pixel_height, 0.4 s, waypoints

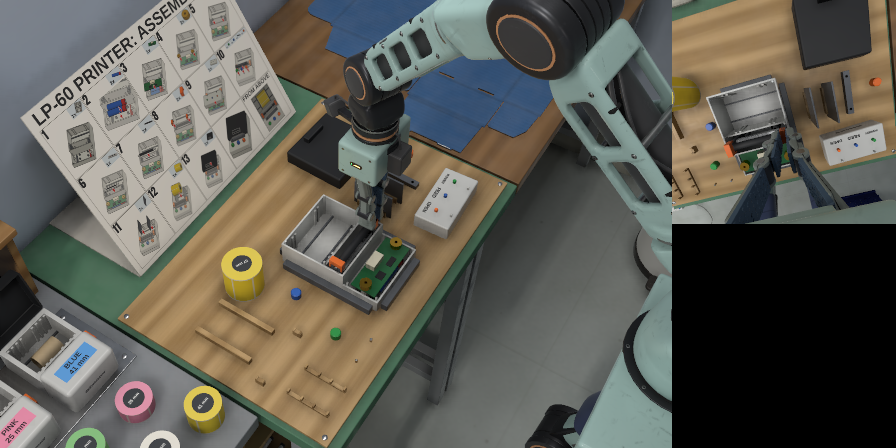R 54 1019 804, 0 100 0, 54 0 84, 9. Base. Camera 1093, 0 79 61, 100 0 0

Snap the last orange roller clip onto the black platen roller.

R370216065500500500491
